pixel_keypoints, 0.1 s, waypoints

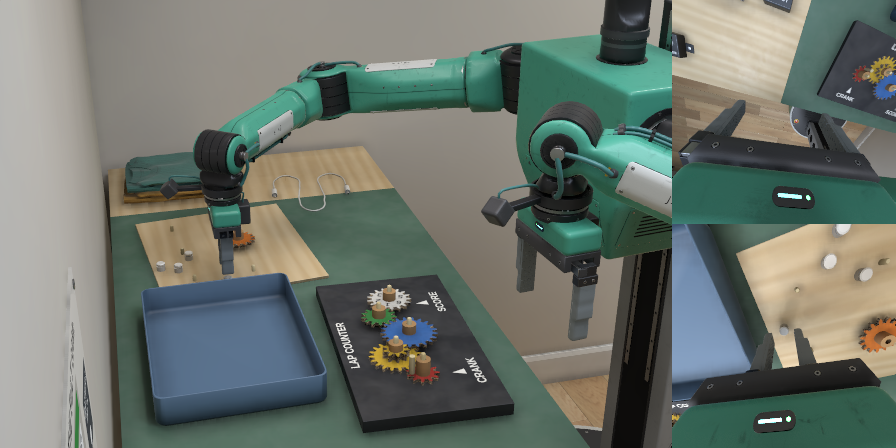R -195 68 1715, 0 91 42, -22 -41 89, 30. L 256 96 1149, 1 91 42, -33 -39 86, 110. Base. Camera 1630, -1 -91 -42

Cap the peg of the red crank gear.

R387472504 L720482500685582500741658500
